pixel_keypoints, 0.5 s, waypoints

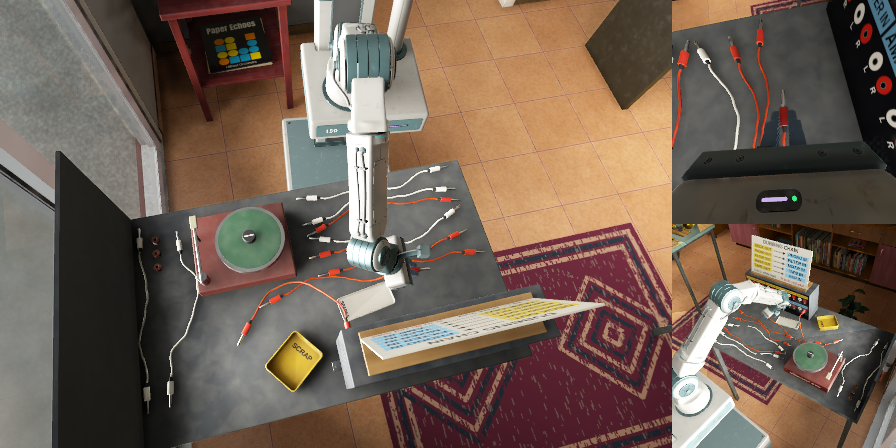R 184 110 1024, 53 24 81, 13 92 -36, 11. Camera 1020, 5 -38 -93

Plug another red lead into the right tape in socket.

R515538472540571458537582461
